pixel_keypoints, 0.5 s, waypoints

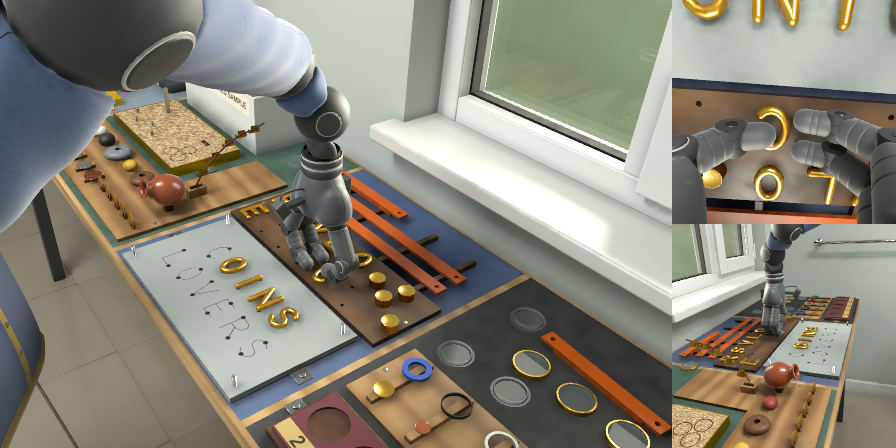R -23 72 1016, -2 84 54, -59 -45 67, 14, tips 0 -19 159, 15 17 160, -15 18 160. Base. Camera 623, 2 -84 -55

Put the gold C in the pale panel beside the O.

R485475503490577505479563502t500502500i500498500m500498500 B500500500
